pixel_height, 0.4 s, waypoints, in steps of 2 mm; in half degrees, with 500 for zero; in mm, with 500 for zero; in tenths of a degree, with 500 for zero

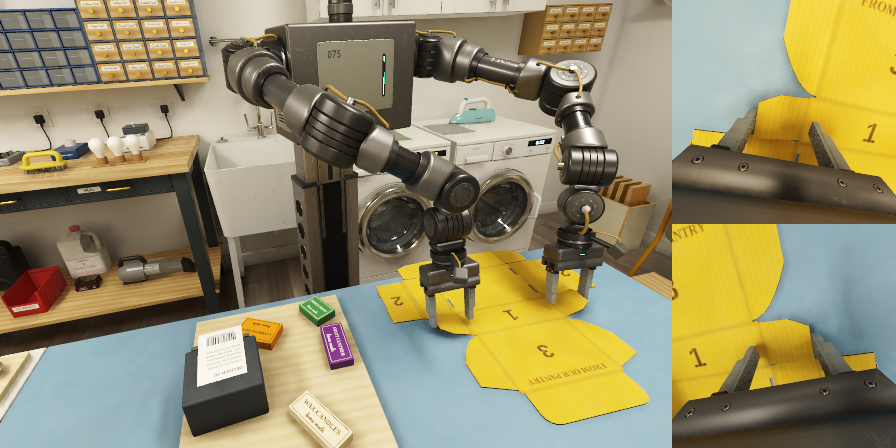R 220 520 568, 9 98 -20, -98 5 -20, 71. L 495 521 623, -1 98 -21, -98 -5 -19, 71. Base. Camera 1304, -2 45 89, 100 5 0

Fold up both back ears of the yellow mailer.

R463299411501498493479 L560283410499502506479 B500500500
